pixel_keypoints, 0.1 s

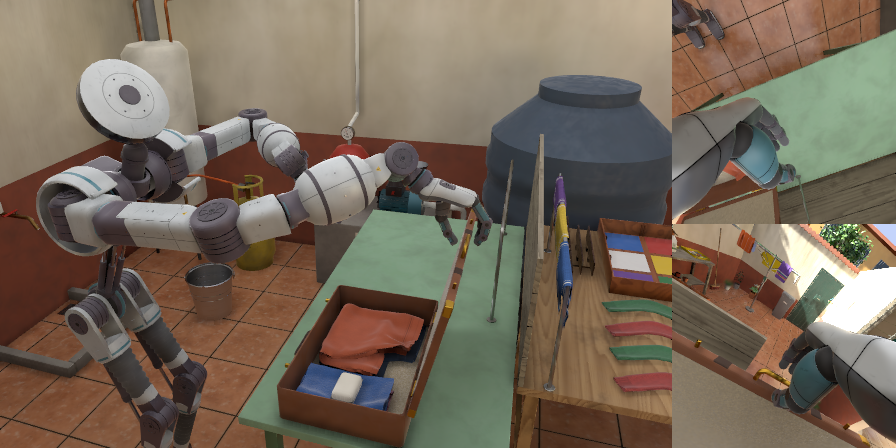R 318 31 1357, 27 90 35, 91 -11 -40, 40, tips 22 28 153, 30 88 155, 6 89 155. L 27 -58 1918, 96 29 4, 28 -85 -45, 36, tips 21 -30 153, 29 -86 154, 6 -86 155. Base. Camera 1114, -2 -90 -44

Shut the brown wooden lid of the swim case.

R619454502614523503641519501t500499500i500500500m500500499 L474459500509461499505486501t500500500i500500500m500500500 B500500500
